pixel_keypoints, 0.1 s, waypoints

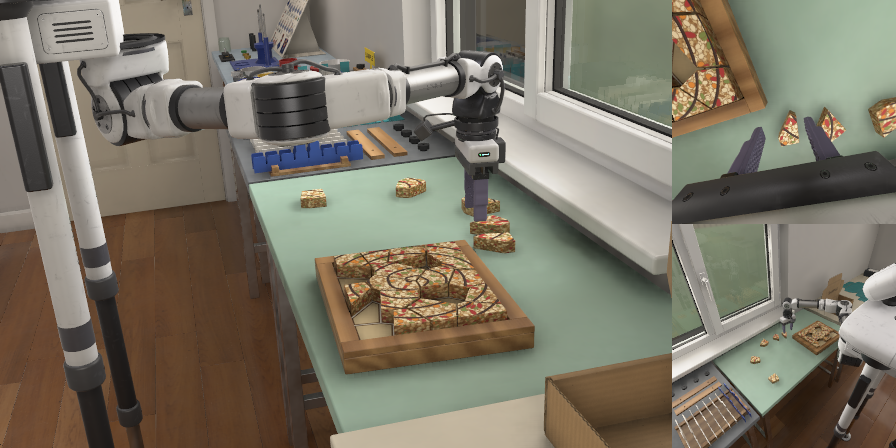R 232 -28 1293, 6 93 36, -6 -36 93, 55. Base. Camera 542, -7 -93 -37

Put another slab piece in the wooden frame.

R655361546669469549642452542 B500500500
